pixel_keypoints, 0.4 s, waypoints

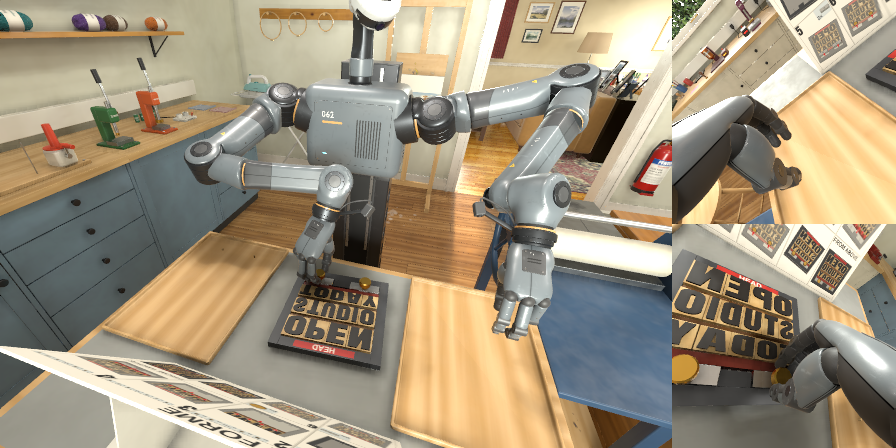R -39 116 716, 6 77 63, -62 52 -58, 19, tips 16 28 123, 25 65 125, 6 64 124, -14 42 56. L 296 164 536, -2 84 55, 31 -52 80, 39, tips 16 -18 124, 26 -74 125, 6 -74 125, -13 -40 66. Base. Camera 538, 2 -84 -55

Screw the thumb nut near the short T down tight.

R480515496486559508480582492t500499500i500501500m500501500r500500500 L688559500661618496666653504t500500500i500500500m500500500r500500500 B500500500
